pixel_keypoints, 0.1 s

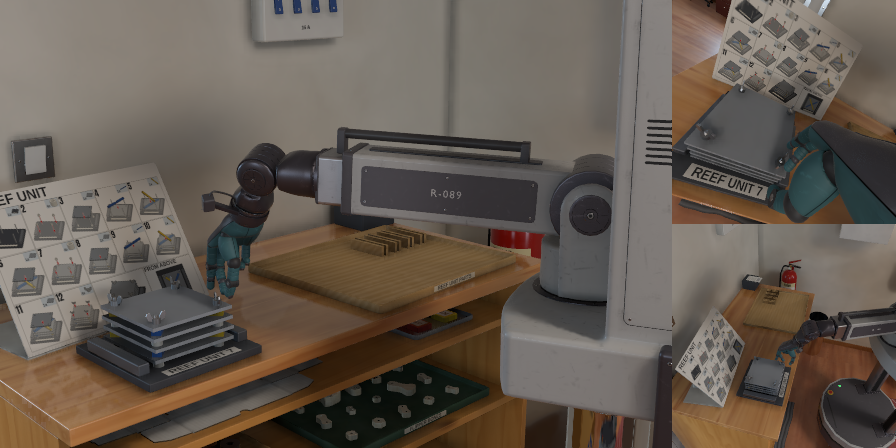R -188 108 1548, -2 100 6, -51 -6 86, 44, tips 15 27 122, 16 103 119, 6 69 123, -9 31 78, -19 32 70. Base. Camera 627, -1 -97 -25

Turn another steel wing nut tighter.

R381473506390581509374576504i505492503m501499500r501500500l500500500 B500500500
